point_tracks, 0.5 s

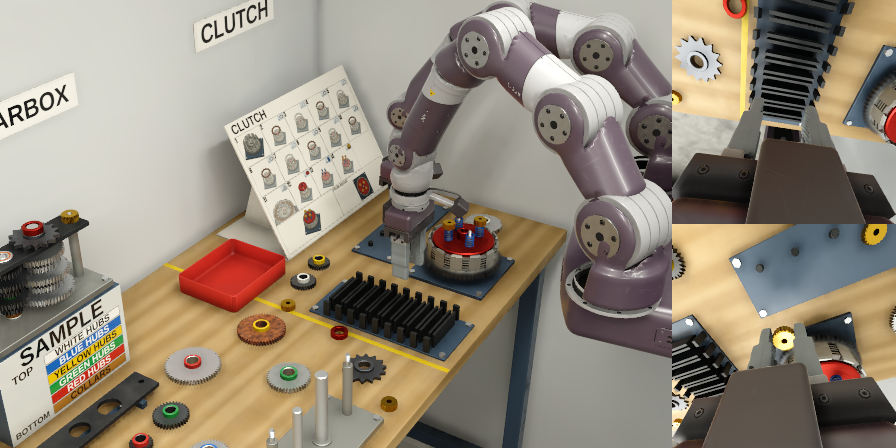R 134 -21 1889, -1 87 50, 69 -36 63, 24. L 127 71 1655, 1 87 49, 53 -42 73, 45. Base. Camera 1019, 0 -87 -50
0: (403.9, 158.9, 1.829)
1: (394.2, 216.3, 1.875)
2: (408.3, 208.8, 1.902)
10: (409.3, 203.4, 1.596)
11: (415.8, 255.0, 1.679)
12: (398.2, 271.7, 1.631)
base: (0.000, 0.000, 0.000)

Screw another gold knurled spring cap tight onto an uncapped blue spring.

0: (429.5, 144.1, 1.802)
1: (424.7, 201.2, 1.854)
2: (427.7, 196.8, 1.870)
10: (409.3, 203.4, 1.596)
11: (415.8, 255.0, 1.679)
12: (398.1, 271.6, 1.631)
